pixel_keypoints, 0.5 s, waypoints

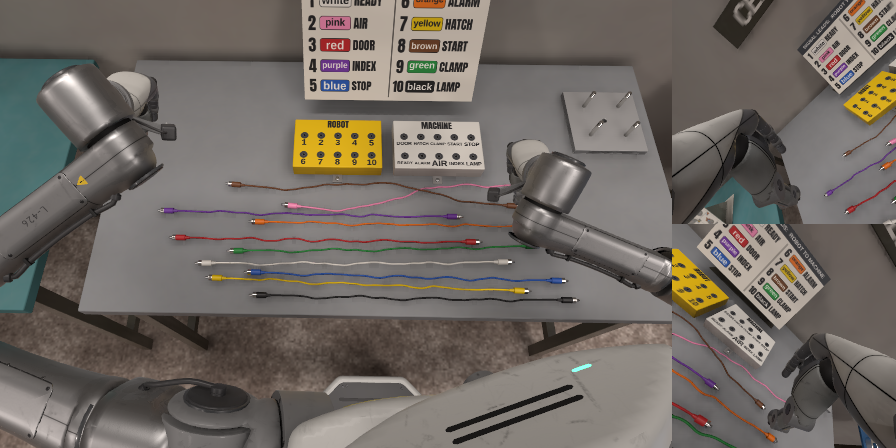R 353 -83 936, 18 39 90, 2 -92 40, 34, tips 13 14 134, 16 82 135, 7 47 81, -11 44 71. L -305 -152 769, -18 39 90, -1 92 -40, 35, tips 13 -14 134, 16 -83 136, 7 -47 81, -10 -43 71. Base. Camera 1040, 0 -40 -92

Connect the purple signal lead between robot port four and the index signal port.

R638413584647464573645444563t503517500i500487500m500499501r500500500 L321353668319417648322394634t503483500i500514500m500500500r500500500 B500500500
